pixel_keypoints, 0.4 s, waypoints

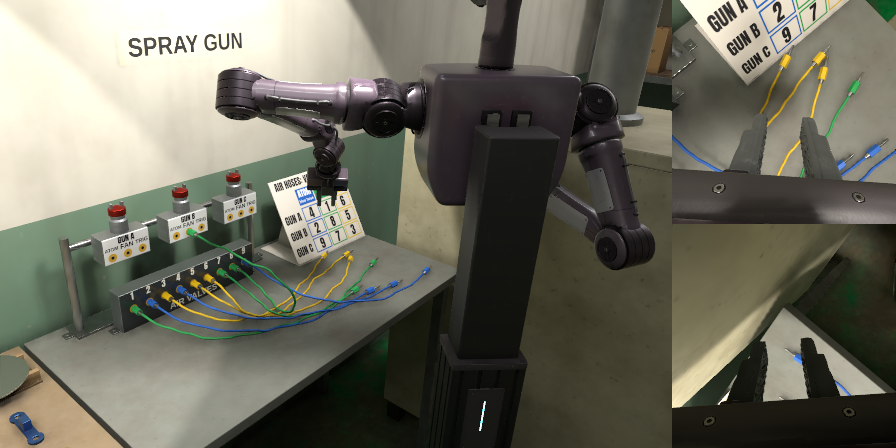R 465 -2 1631, -12 64 76, -7 76 -65, 28. L -28 -66 1612, -5 60 80, 100 1 5, 28. Base. Camera 846, 3 -92 -40

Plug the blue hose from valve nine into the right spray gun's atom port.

R672456500 L521440522530482518514479523 B500500500
